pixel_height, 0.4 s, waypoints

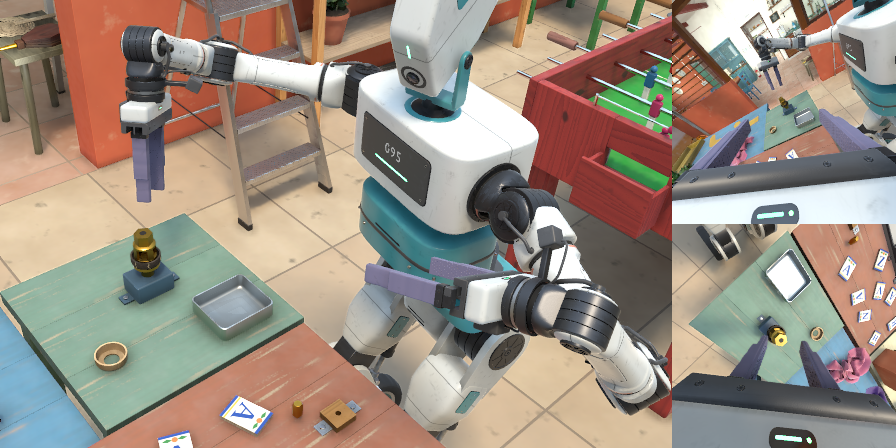R -289 822 1137, 1 96 -29, -14 -28 -95, 60. L 138 680 781, -69 32 65, 72 38 59, 128. Base. Camera 1051, 4 61 79, 100 -6 0

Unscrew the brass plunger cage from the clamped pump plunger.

R140212187528568491500 L407270371500500500500 B500500500
